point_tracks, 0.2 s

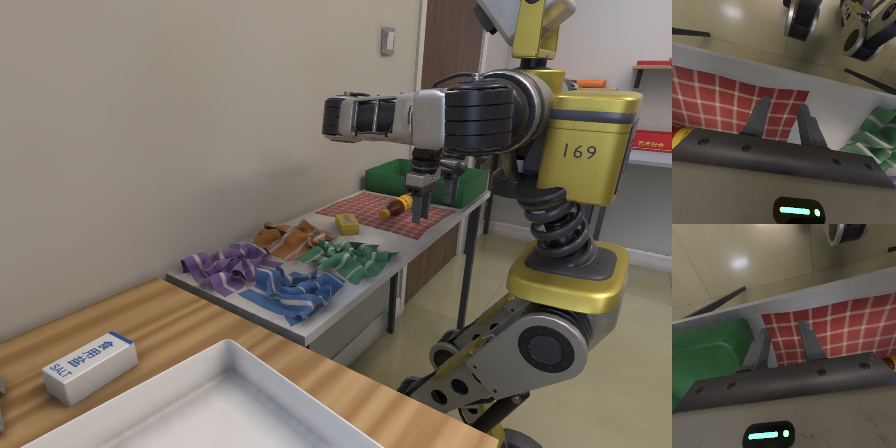R 344 -80 1239, -1 93 36, -58 28 -77, 40. L 221 -21 1079, -1 94 35, -58 28 -77, 39. Base. Camera 413, 1 -94 -35
0: (453.7, 156.8, 1.196)
1: (452.7, 194.1, 1.262)
2: (445.4, 198.7, 1.216)
10: (423.1, 170.2, 1.037)
11: (414.5, 218.2, 1.057)
12: (423.9, 212.2, 1.102)
base: (0.000, 0.000, 0.000)

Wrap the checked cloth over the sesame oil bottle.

0: (453.4, 158.9, 1.198)
1: (452.5, 195.9, 1.264)
2: (445.2, 200.6, 1.218)
10: (422.9, 172.6, 1.039)
11: (414.3, 220.4, 1.059)
12: (423.8, 214.3, 1.104)
